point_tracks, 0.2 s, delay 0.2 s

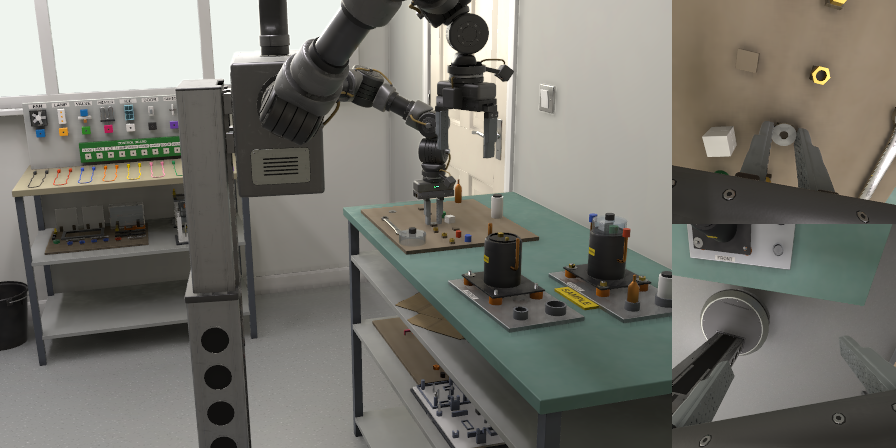R 243 -145 1464, 3 96 28, 59 21 -78, 110. L 288 -11 2302, 3 96 28, -97 10 -22, 24. Base. Camera 666, -3 -96 -28
0: (465.1, 81.6, 1.431)
1: (440.2, 141.7, 1.515)
2: (489.8, 150.6, 1.413)
10: (432.6, 179.5, 2.269)
11: (425.5, 219.8, 2.297)
12: (439.5, 218.4, 2.307)
base: (0.000, 0.000, 0.000)

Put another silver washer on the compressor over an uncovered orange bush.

0: (465.1, 81.6, 1.431)
1: (440.3, 141.8, 1.515)
2: (489.8, 150.7, 1.413)
10: (432.6, 178.6, 2.268)
11: (426.3, 218.8, 2.297)
12: (438.9, 217.6, 2.305)
